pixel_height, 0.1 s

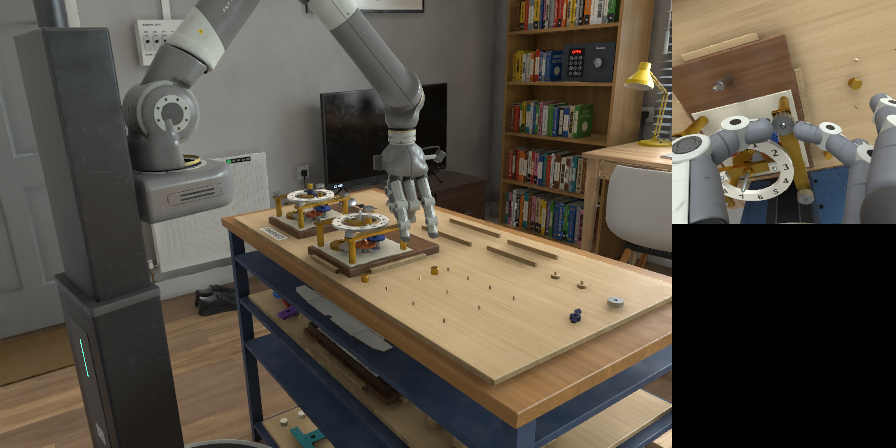R 134 354 1149, 0 100 0, 24 0 -97, 20, tips 0 -24 159, 30 101 174, 0 20 161, -30 97 175. Base. Camera 461, -1 30 95, 100 5 0

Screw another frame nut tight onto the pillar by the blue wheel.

R402218107500449500506t500498500i500500500m500502500r500500500 B500500500
